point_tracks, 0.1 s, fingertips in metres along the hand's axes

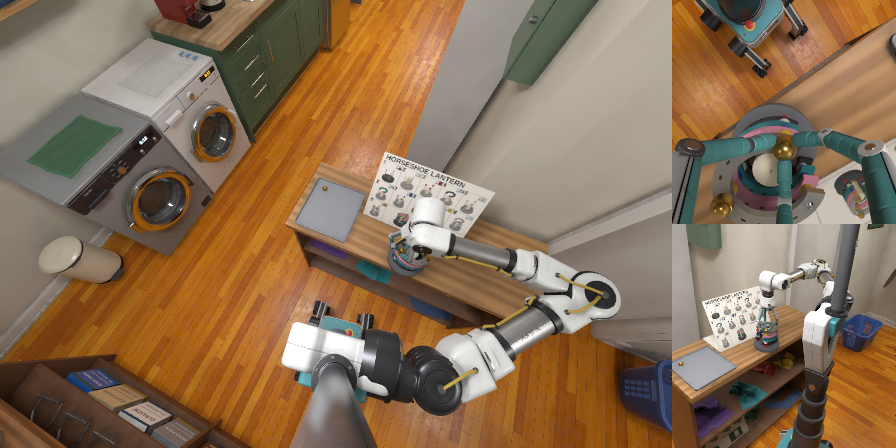R 242 98 903, 0 42 91, -1 -91 42, 19, tips 0 -15 199, 14 8 199, -14 9 199. Base. Camera 1010, 0 -42 -91
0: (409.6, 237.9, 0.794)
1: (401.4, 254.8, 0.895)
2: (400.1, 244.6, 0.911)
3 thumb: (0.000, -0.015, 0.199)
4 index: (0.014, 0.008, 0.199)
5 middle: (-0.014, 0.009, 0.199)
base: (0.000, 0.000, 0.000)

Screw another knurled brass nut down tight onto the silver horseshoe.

0: (409.6, 237.9, 0.794)
1: (399.0, 252.3, 0.899)
2: (402.4, 247.1, 0.907)
3 thumb: (0.000, -0.009, 0.197)
4 index: (0.003, 0.004, 0.195)
5 middle: (-0.005, 0.001, 0.195)
